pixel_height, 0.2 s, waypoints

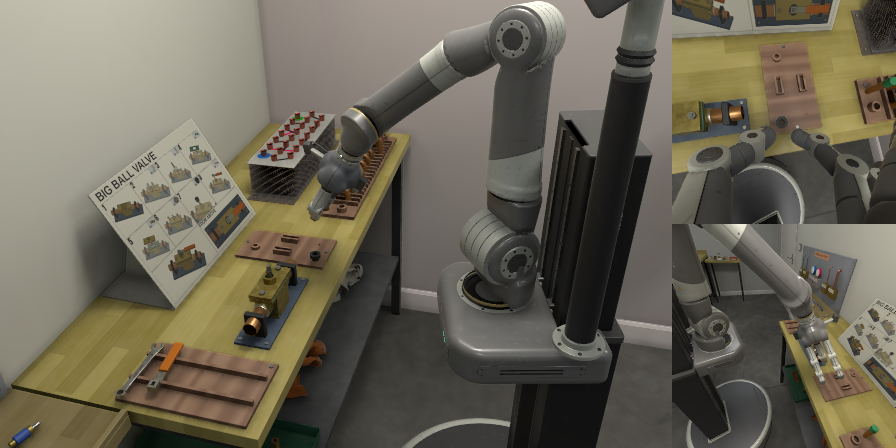R -68 771 1345, -38 88 28, 48 -6 88, 18, tips 0 -22 176, 30 124 157, 0 19 178, -30 121 160. Base. Camera 932, -2 52 85, 100 4 0

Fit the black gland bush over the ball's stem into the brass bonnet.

R320212146501497499501t500500500i500499500m500500500r500504497 B500500500
